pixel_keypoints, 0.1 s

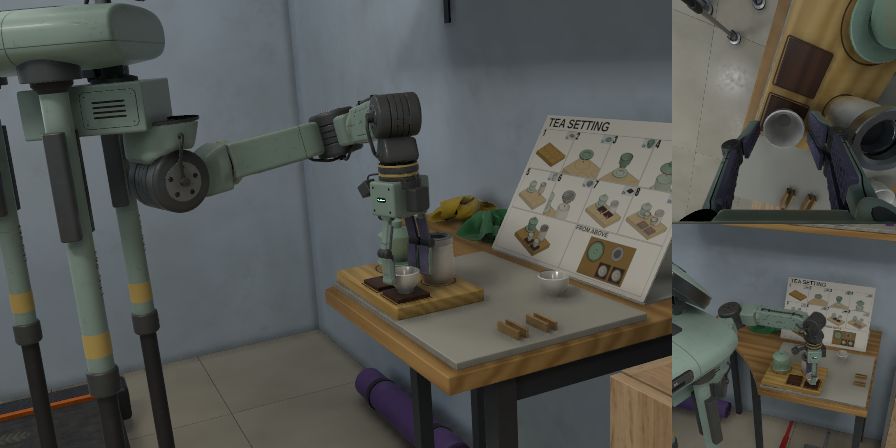R 111 71 1189, 8 97 22, 74 -21 64, 60. Base. Camera 426, -9 -97 -22

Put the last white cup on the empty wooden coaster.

R563450499
